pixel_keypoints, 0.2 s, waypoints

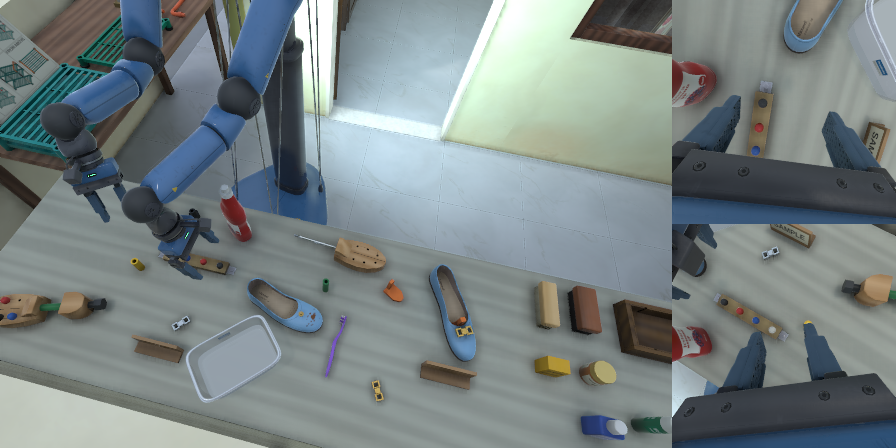R -530 -29 854, 18 83 53, -90 36 -26, 45. L -335 84 894, 26 55 79, -22 83 -50, 94. Base. Camera 980, 5 -51 -86

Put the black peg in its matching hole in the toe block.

R256413500297474500268488500 L340510500360578500377519500 B510469502
